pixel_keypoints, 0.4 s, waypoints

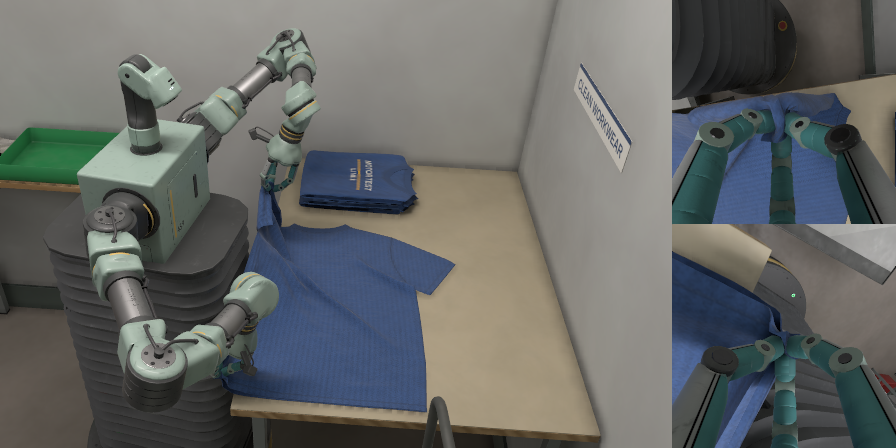R -247 313 1409, -37 74 56, -92 -34 -16, 2, tips 0 -8 147, 8 5 147, -8 6 147. L -168 -104 1716, -36 75 56, -26 -66 71, 4, tips 0 6 147, 10 -8 147, -8 -7 147. Base. Camera 1936, 4 -81 -58

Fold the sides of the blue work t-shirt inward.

R400663499396721501372711497t500527482i469481472m530481472 L449384500433429506437449493t500472480i469521472m531521472 B500499500
